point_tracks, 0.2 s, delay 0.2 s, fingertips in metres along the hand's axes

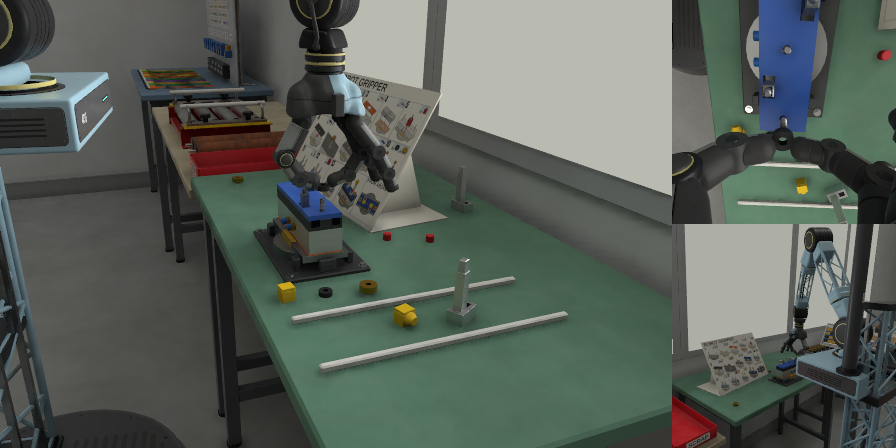R -19 -63 905, -1 93 36, 93 -12 34, 13, tips 0 -20 158, 30 106 170, 0 16 160, -30 105 171. Base. Camera 423, 1 -93 -36
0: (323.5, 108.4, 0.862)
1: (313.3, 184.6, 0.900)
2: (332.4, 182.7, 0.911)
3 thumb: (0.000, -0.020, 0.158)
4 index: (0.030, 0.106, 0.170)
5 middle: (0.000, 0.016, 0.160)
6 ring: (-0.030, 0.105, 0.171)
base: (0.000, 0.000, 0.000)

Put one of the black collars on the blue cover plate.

0: (322.5, 113.8, 0.868)
1: (315.9, 188.6, 0.909)
2: (327.6, 187.5, 0.916)
3 thumb: (0.000, -0.017, 0.157)
4 index: (0.030, 0.107, 0.170)
5 middle: (0.000, 0.011, 0.158)
6 ring: (-0.030, 0.107, 0.170)
base: (0.000, 0.000, 0.001)
